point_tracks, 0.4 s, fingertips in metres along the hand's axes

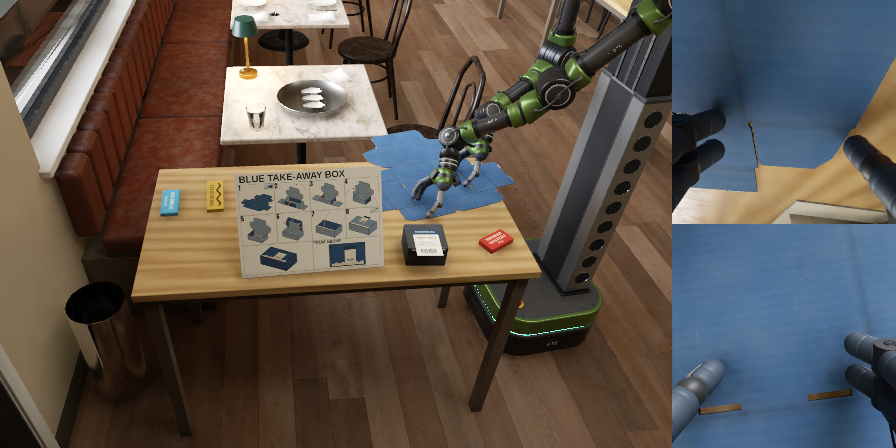R 446 -178 2008, -49 75 45, -30 -63 72, 81, tips 0 -49 146, 12 48 147, -12 49 146. L 291 -66 1869, -49 74 46, 30 63 -71, 79, tips 0 49 146, 12 -46 146, -12 -48 147. Base. Camera 1173, 3 -76 -65
0: (478.9, 146.8, 1.954)
1: (465.2, 181.8, 1.972)
2: (452.5, 165.9, 2.044)
3 thumb: (0.000, -0.049, 0.146)
4 index: (0.012, 0.048, 0.147)
5 middle: (-0.012, 0.049, 0.146)
10: (442.4, 175.5, 1.814)
11: (427.9, 212.6, 1.834)
12: (415.9, 194.6, 1.905)
13 thumb: (0.000, 0.049, 0.146)
14 index: (0.012, -0.046, 0.146)
15 middle: (-0.012, -0.048, 0.147)
base: (0.000, 0.000, 0.000)

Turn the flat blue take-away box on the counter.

0: (471.1, 145.2, 1.973)
1: (458.1, 180.0, 1.991)
2: (445.7, 164.6, 2.064)
3 thumb: (0.000, -0.050, 0.146)
5 middle: (-0.012, 0.048, 0.147)
10: (450.9, 179.4, 1.810)
11: (436.9, 217.0, 1.828)
12: (424.1, 198.7, 1.901)
13 thumb: (0.000, 0.050, 0.146)
14 index: (0.012, -0.049, 0.147)
